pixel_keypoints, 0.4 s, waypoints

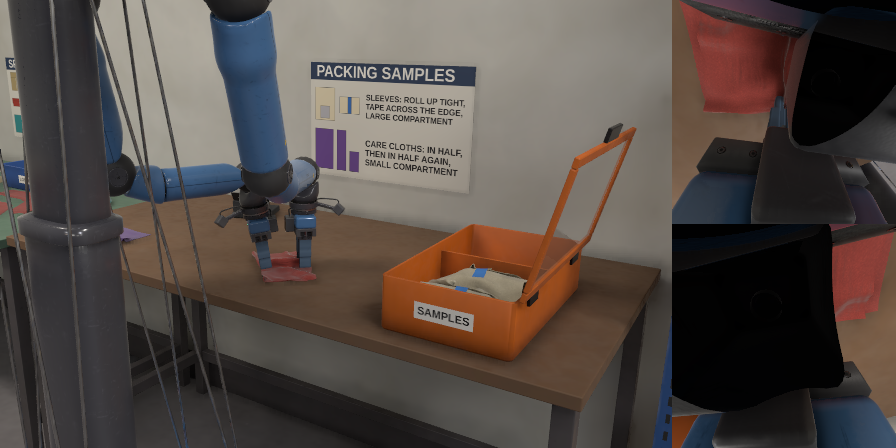R -81 90 1695, -1 96 26, -19 -26 95, 36. L -176 97 1684, 14 94 30, 20 27 -94, 4. Base. Camera 560, 0 -96 -27

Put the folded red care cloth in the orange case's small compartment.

R467486501469560501465550501 L420489500429559502428556498 B500500500
